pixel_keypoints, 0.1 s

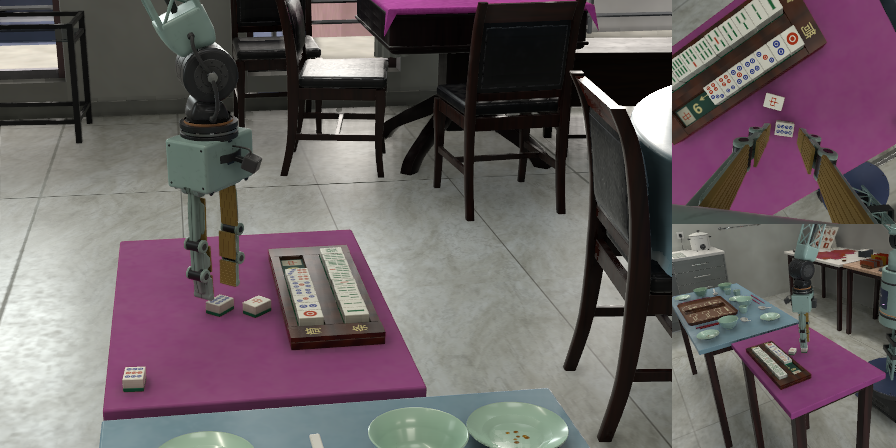R -193 86 1763, 1 94 34, -53 29 -79, 55. Base. Camera 736, 0 -94 -34

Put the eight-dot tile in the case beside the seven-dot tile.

R378474500395568500366590500 B500500500
